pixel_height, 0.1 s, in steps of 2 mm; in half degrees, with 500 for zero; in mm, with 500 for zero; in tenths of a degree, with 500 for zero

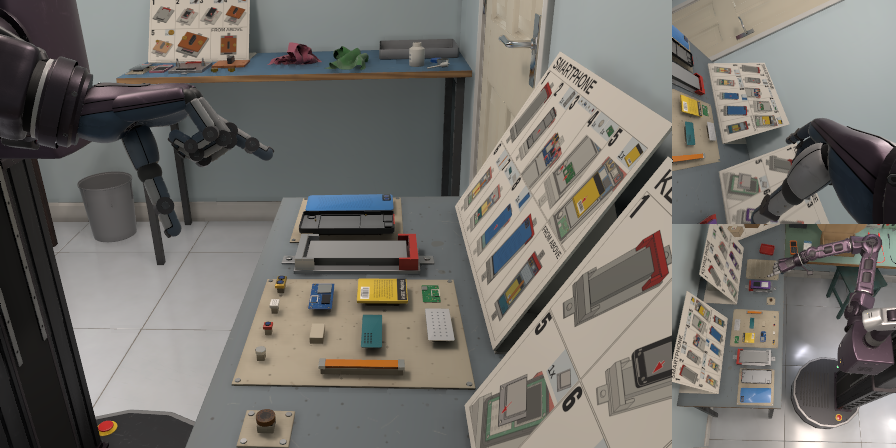R -102 178 478, 58 80 -13, 73 -44 52, 60, tips 13 -11 103, 13 88 104, 5 36 62, -8 34 56, -18 33 50. Base. Camera 1234, -1 41 91, 100 4 0

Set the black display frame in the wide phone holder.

R278183523481492474501t500500500i500501500m500500500r500500500l500500500 B500500500
